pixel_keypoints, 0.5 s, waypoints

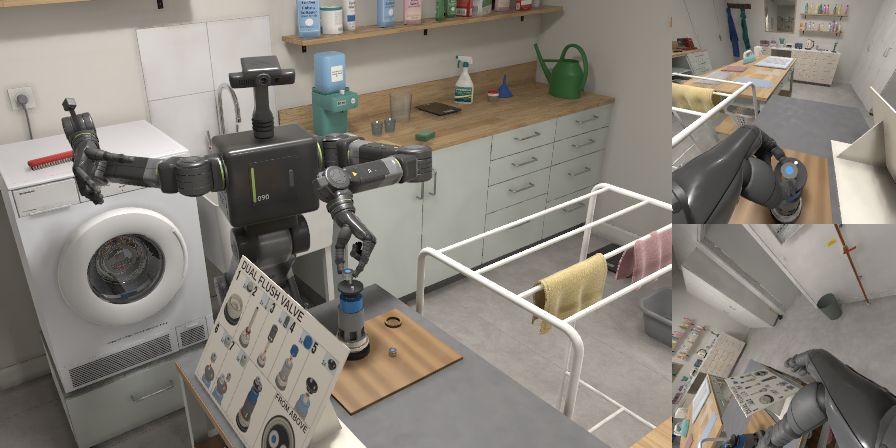R -518 -112 1402, 90 34 -26, -43 70 -57, 96, tips 15 -12 123, 21 106 124, 4 106 125, -13 107 122, -28 104 102. L 31 104 1365, -25 95 -17, -90 -16 41, 11, tips 15 -28 124, 16 -64 126, 7 -45 63, -10 -43 56, -22 -42 50. Base. Camera 902, -3 -90 -43

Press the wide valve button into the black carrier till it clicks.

R238402500294403500262451500 L526495503509568500518571503t502482495i503517495m500500500r500500501l500500500 B500500500
